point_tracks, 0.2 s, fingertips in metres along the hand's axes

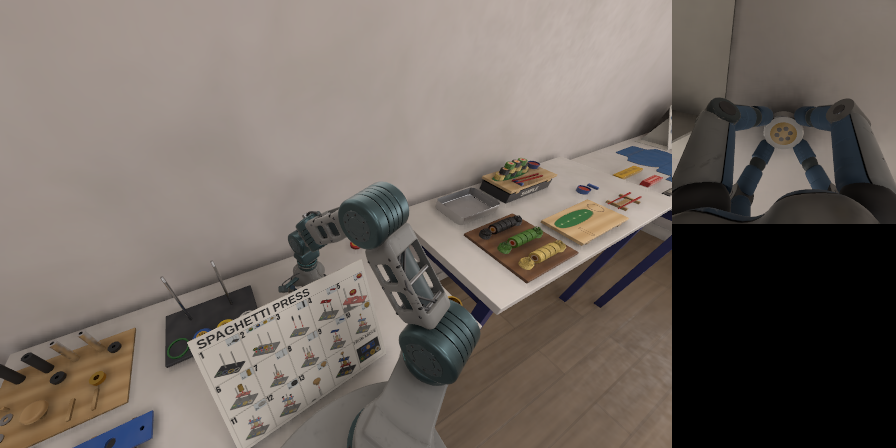R -85 242 855, 0 77 64, -5 -64 77, 42, tips 0 -31 156, 30 0 157, 0 30 157, -31 0 157. Base. Camera 763, 0 -77 -64
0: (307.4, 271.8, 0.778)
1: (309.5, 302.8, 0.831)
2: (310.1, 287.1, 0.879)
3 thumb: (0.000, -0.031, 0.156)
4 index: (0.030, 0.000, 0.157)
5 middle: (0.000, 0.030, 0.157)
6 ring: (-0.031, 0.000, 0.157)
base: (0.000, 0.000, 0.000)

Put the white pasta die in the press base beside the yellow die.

0: (301.0, 267.8, 0.765)
1: (304.6, 297.5, 0.824)
2: (303.4, 285.7, 0.859)
3 thumb: (0.000, -0.019, 0.152)
4 index: (0.010, 0.000, 0.149)
5 middle: (0.000, 0.011, 0.149)
6 ring: (-0.011, 0.000, 0.149)
